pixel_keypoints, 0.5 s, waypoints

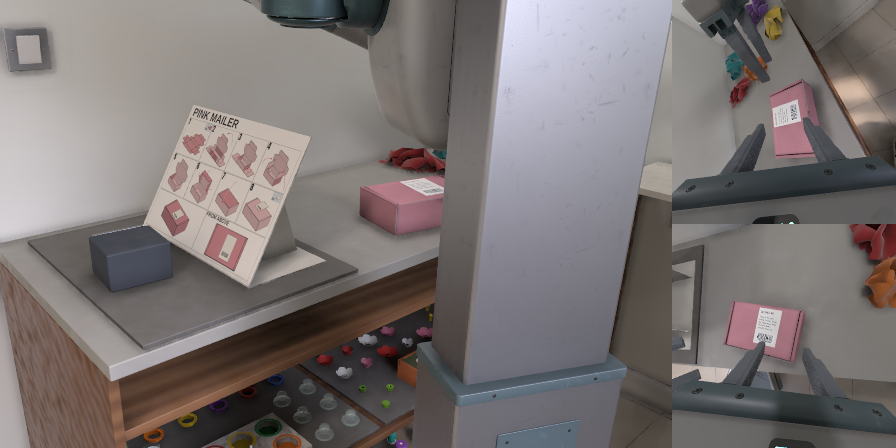R 334 -218 1547, -40 83 39, 79 9 60, 70. L 208 -199 1408, 19 45 87, 41 77 -49, 70. Base. Camera 1381, 2 -94 -35

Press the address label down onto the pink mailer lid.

done
